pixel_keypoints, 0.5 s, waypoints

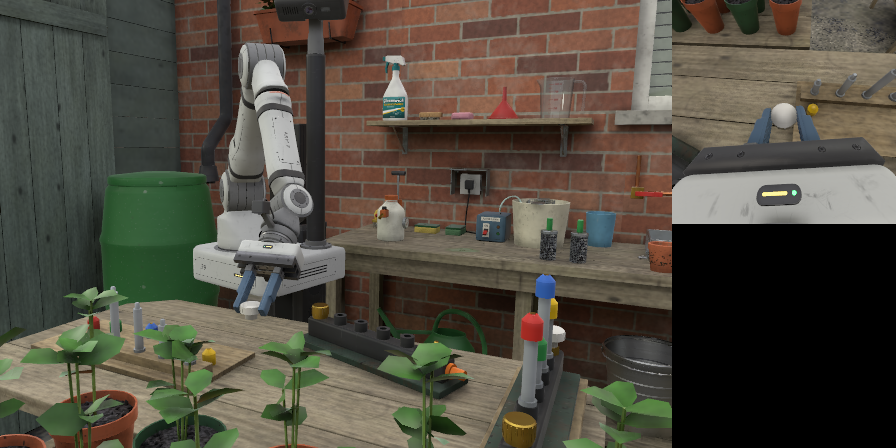R -140 136 906, -24 76 -61, -95 -7 29, 34. Camera 373, 1 -99 -15

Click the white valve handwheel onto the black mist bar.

R532514437537604435525603418
